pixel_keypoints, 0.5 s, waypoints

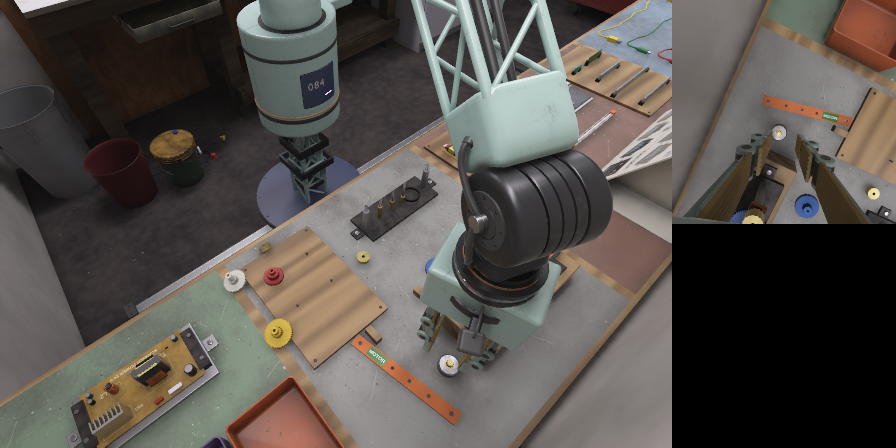R 177 192 586, 4 61 79, -84 -41 36, 47. Camera 648, -4 -61 -79

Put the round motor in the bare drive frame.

R632661526
